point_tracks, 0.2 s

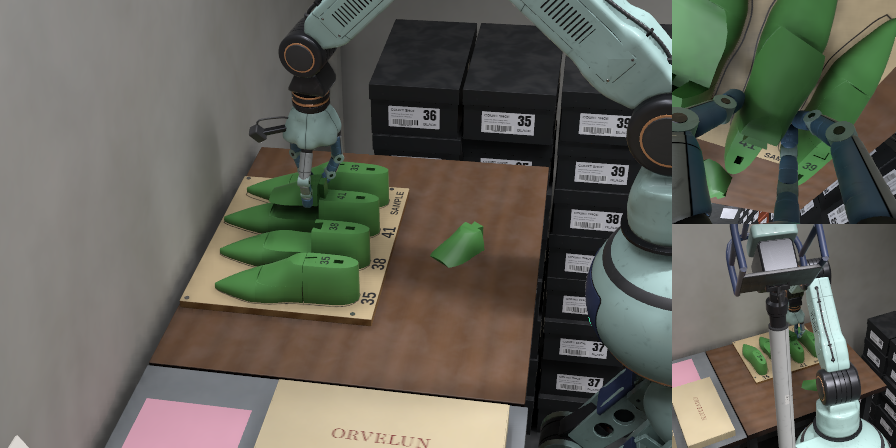R -36 -70 1845, 2 79 61, 21 -60 77, 36, tips 0 -49 147, 8 13 149, -9 12 149. Base. Camera 1858, -4 -83 -56
0: (310.7, 119.0, 1.772)
1: (309.5, 190.6, 1.824)
2: (317.1, 171.0, 1.867)
3: (0.000, -0.049, 0.147)
4: (0.008, 0.013, 0.149)
5: (-0.009, 0.012, 0.149)
base: (0.000, 0.000, 0.000)

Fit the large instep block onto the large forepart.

0: (313.2, 122.8, 1.774)
1: (311.4, 191.2, 1.833)
2: (317.0, 176.7, 1.864)
3: (0.000, -0.015, 0.138)
4: (0.003, -0.008, 0.142)
5: (-0.005, -0.008, 0.143)
